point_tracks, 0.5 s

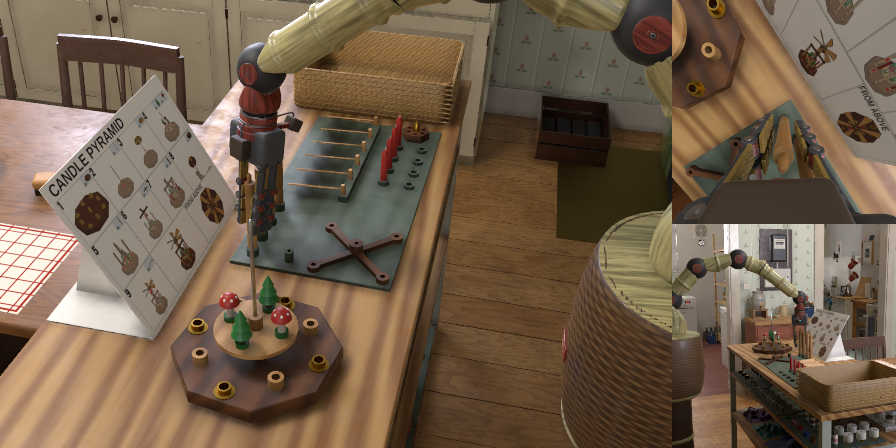R -151 -12 1448, -11 87 48, -71 -41 57, 34. Base. Camera 907, 2 -82 -57
0: (254.9, 155.4, 1.390)
1: (260.7, 222.5, 1.433)
2: (241.1, 210.3, 1.464)
base: (0.000, 0.000, 0.000)

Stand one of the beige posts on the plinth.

0: (254.8, 155.2, 1.390)
1: (254.3, 218.4, 1.443)
2: (247.1, 213.9, 1.454)
